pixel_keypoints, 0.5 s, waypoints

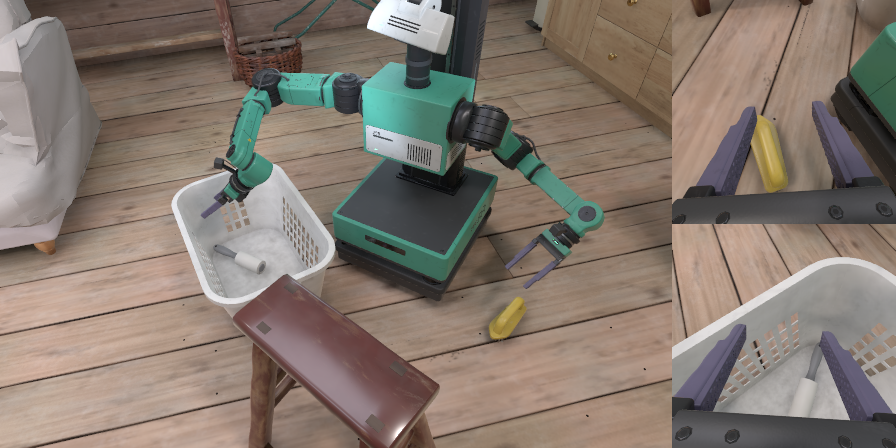R -373 -55 1371, -71 42 57, 24 -62 74, 77. L 494 137 1232, -66 69 30, -51 -70 49, 57. Camera 1217, -7 -72 -69

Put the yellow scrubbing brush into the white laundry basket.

R399444500369486500383457500 L716520578682563569706585570
